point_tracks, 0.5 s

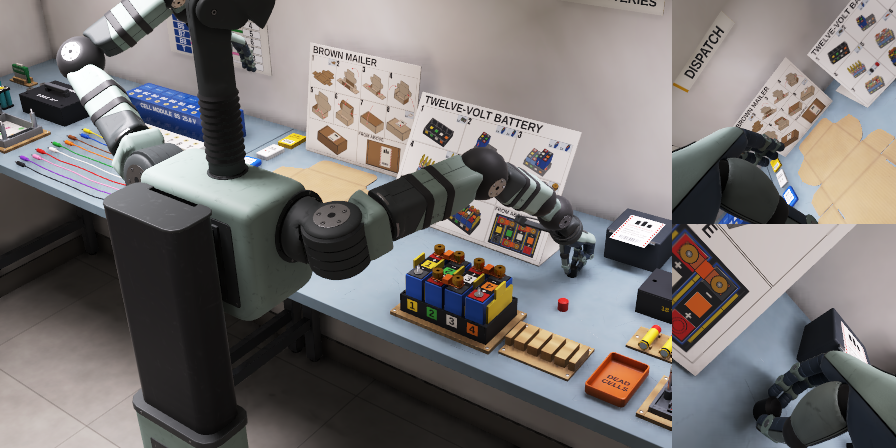R 504 89 1925, 6 86 50, 76 -37 54, 17, tips 13 22 105, 20 52 105, 5 52 106, -9 34 55. L -217 -326 1969, 6 87 50, -63 42 -66, 81, tips 13 10 103, 18 -89 104, 3 -89 105, -11 -90 102. Base. Camera 1087, -6 -87 -50
0: (576.4, 216.0, 1.865)
1: (566.6, 268.3, 1.915)
2: (577.2, 261.5, 1.935)
3: (0.013, 0.022, 0.105)
4: (0.020, 0.052, 0.105)
5: (0.005, 0.052, 0.106)
6: (-0.009, 0.034, 0.055)
10: (228.8, 19.1, 1.909)
11: (218.5, 80.3, 1.936)
12: (251.0, 66.1, 2.002)
13: (0.013, 0.010, 0.103)
14: (0.018, -0.089, 0.104)
15: (0.003, -0.089, 0.105)
16: (-0.011, -0.090, 0.102)
base: (0.000, 0.000, 0.000)

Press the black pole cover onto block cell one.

0: (576.2, 208.1, 1.855)
1: (568.7, 259.3, 1.910)
2: (574.7, 255.6, 1.921)
3: (0.014, 0.041, 0.100)
4: (0.019, 0.044, 0.103)
5: (0.005, 0.044, 0.102)
6: (-0.009, 0.034, 0.051)
10: (228.8, 19.2, 1.909)
11: (218.6, 80.4, 1.936)
12: (251.1, 66.1, 2.002)
